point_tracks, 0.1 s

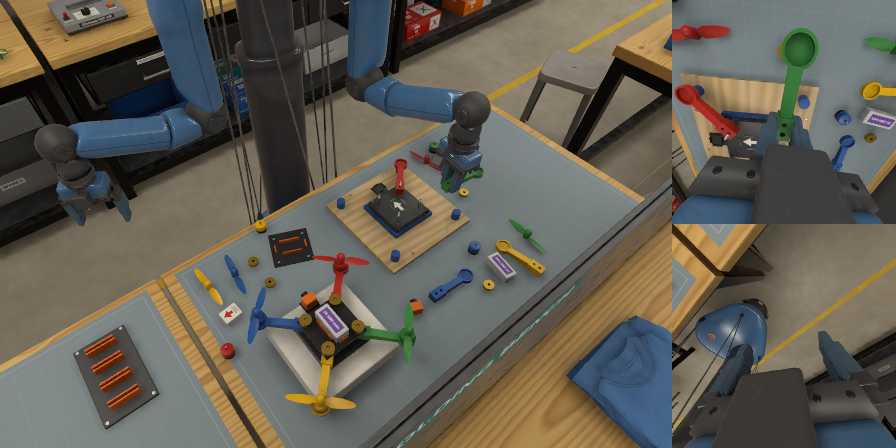R -542 -18 1049, 0 62 78, -99 10 -8, 94. L 285 -101 1113, 0 62 79, 54 66 -52, 21. Base. Camera 1720, 0 -62 -78
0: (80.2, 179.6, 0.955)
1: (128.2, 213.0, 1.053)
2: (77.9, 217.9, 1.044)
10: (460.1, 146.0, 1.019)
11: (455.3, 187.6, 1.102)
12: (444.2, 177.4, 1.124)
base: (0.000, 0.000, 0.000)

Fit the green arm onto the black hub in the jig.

0: (80.2, 179.6, 0.955)
1: (128.2, 212.9, 1.053)
2: (77.9, 217.9, 1.044)
10: (448.9, 148.6, 1.017)
11: (441.1, 187.7, 1.105)
12: (437.7, 182.0, 1.117)
